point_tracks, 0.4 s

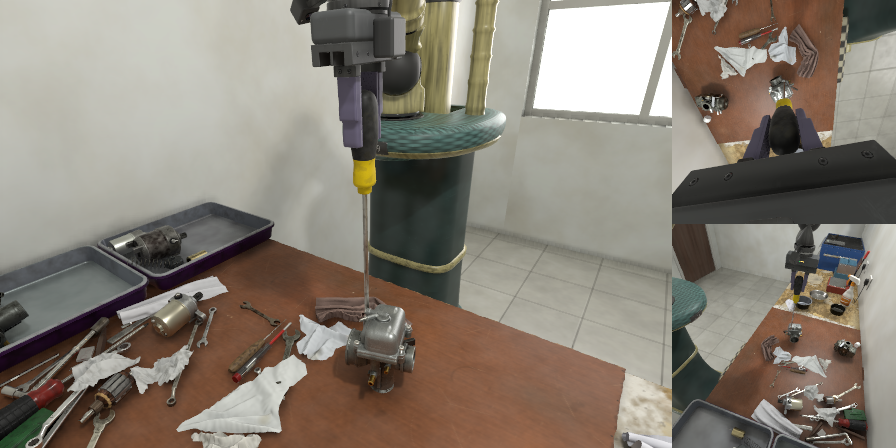R 30 -104 451, 6 91 40, 54 -37 76, 33. Camera 437, -3 -91 -41
0: (357.7, 11.9, 0.403)
1: (349.6, 136.2, 0.431)
2: (372.5, 127.0, 0.472)

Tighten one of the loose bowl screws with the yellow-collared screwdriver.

0: (358.0, 12.2, 0.402)
1: (343.4, 134.5, 0.442)
2: (378.0, 129.8, 0.457)
